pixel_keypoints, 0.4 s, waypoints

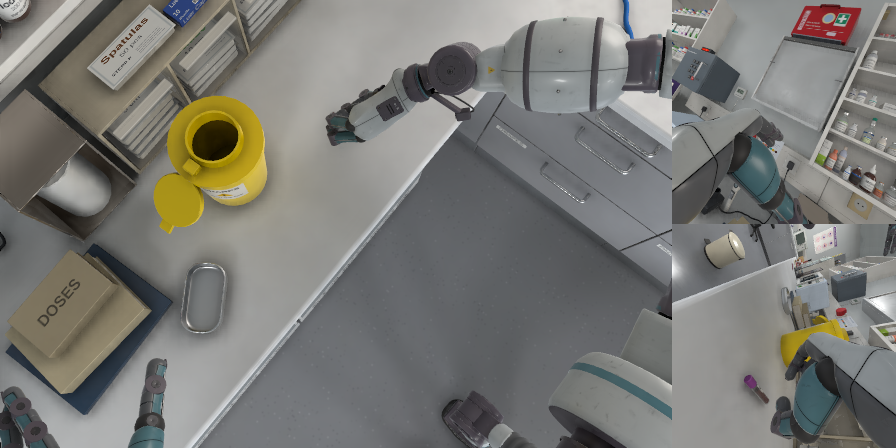R 13 -211 1173, -53 -22 82, -69 67 -27, 17, tips 24 32 134, 25 85 135, 9 54 93. L -264 176 654, -36 -78 51, 89 -13 43, 119, tips 21 13 152, 30 -130 154, 6 -130 154. Camera 1153, -1 -22 -98

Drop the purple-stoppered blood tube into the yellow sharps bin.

R543353525517333524503355526t500500500i500500500m500500500 L274887500
